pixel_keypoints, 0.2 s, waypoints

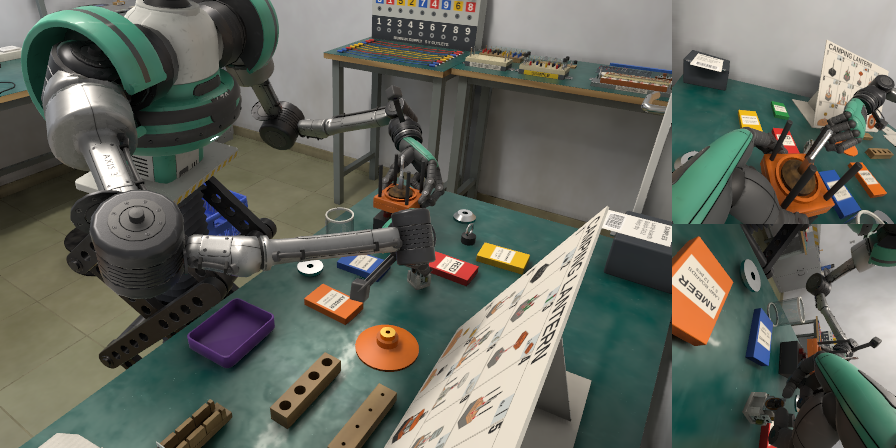R 136 64 885, 51 47 72, -49 -53 69, 5, tips 18 32 107, 18 60 108, 7 44 65, -10 41 58, -21 40 52. L 132 -58 1023, -48 82 -32, -82 -29 49, 70, tips 15 -5 125, 22 -90 126, 6 -91 125, -10 -43 56, -22 -42 51. Base. Camera 561, -1 -86 -52

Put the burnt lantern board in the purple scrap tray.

R549483482583539486576529482t501506497i501493496m500500499r499501498l500500499 L594359483550423479585438485t501475498i499512500m500512498r500501500l501501501 B500500500
